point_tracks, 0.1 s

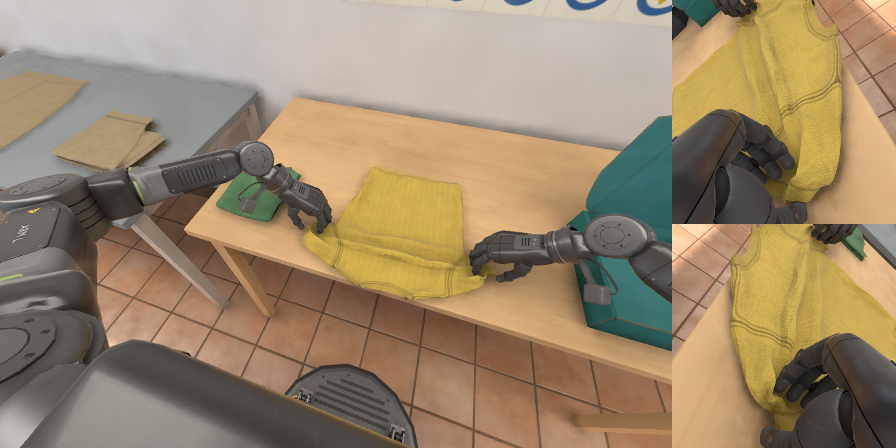R 342 111 586, 2 59 81, -90 -34 27, 32, tips 15 23 124, 21 71 126, 4 70 125, -13 69 122, -28 72 110. L -66 7 671, 1 59 81, -98 -13 11, 30, tips 15 -23 124, 21 -70 126, 4 -68 125, -13 -70 122, -28 -72 110. Base. Head 18 51. Camera 567, -1 -60 -80
0: (517.9, 244.4, 0.489)
1: (501.0, 277.3, 0.579)
2: (476.4, 268.2, 0.593)
3: (0.015, 0.023, 0.124)
4: (0.021, 0.071, 0.126)
5: (0.004, 0.070, 0.125)
6: (-0.013, 0.069, 0.122)
7: (-0.028, 0.072, 0.110)
10: (304.1, 194.0, 0.574)
11: (299.5, 224.6, 0.674)
12: (318.8, 227.3, 0.668)
13: (0.015, -0.023, 0.124)
14: (0.021, -0.070, 0.126)
15: (0.004, -0.068, 0.125)
16: (-0.013, -0.070, 0.122)
17: (-0.028, -0.072, 0.110)
base: (0.000, 0.000, 0.000)
head: (0.322, 0.888)

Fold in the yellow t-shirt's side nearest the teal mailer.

0: (519.6, 245.3, 0.488)
1: (504.1, 279.0, 0.576)
2: (476.2, 268.3, 0.593)
3: (0.015, 0.020, 0.124)
4: (0.021, 0.074, 0.125)
5: (0.004, 0.074, 0.125)
6: (-0.012, 0.074, 0.121)
7: (-0.027, 0.076, 0.109)
10: (302.4, 193.8, 0.575)
11: (296.4, 224.6, 0.674)
12: (318.9, 227.5, 0.668)
13: (0.015, -0.020, 0.124)
14: (0.021, -0.074, 0.125)
15: (0.004, -0.073, 0.125)
16: (-0.012, -0.073, 0.121)
17: (-0.028, -0.075, 0.109)
